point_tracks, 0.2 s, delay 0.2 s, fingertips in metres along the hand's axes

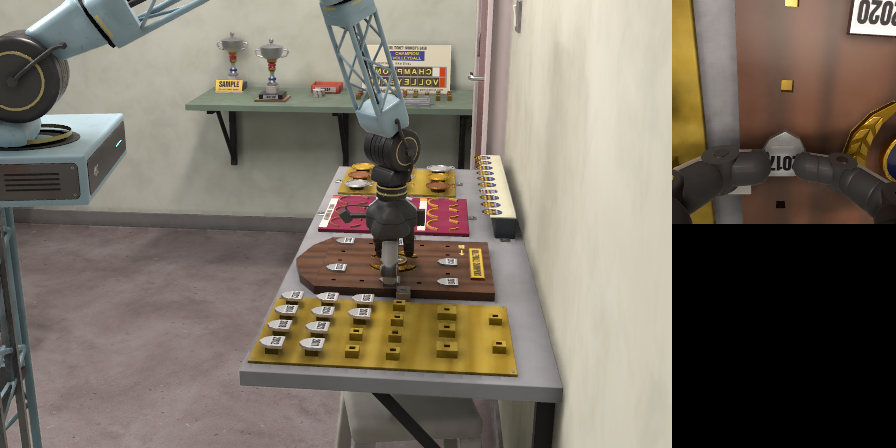R 111 112 1726, 2 93 36, 12 -36 93, 16, tips 0 -22 153, 30 120 161, 0 17 156, -30 123 159. Base. Camera 651, 0 -95 -30
0: (390.6, 223.1, 1.683)
1: (389.7, 282.5, 1.709)
2: (390.8, 275.0, 1.743)
3 thumb: (0.000, -0.022, 0.153)
4 index: (0.030, 0.120, 0.161)
5 middle: (0.000, 0.017, 0.156)
6 ring: (-0.030, 0.123, 0.159)
base: (0.000, 0.000, 0.000)

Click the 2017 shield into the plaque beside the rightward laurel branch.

0: (388.8, 216.9, 1.668)
1: (387.0, 279.8, 1.682)
2: (389.0, 266.7, 1.740)
3 thumb: (0.000, -0.034, 0.159)
4 index: (0.030, 0.125, 0.157)
5 middle: (0.000, 0.034, 0.161)
6 ring: (-0.030, 0.125, 0.157)
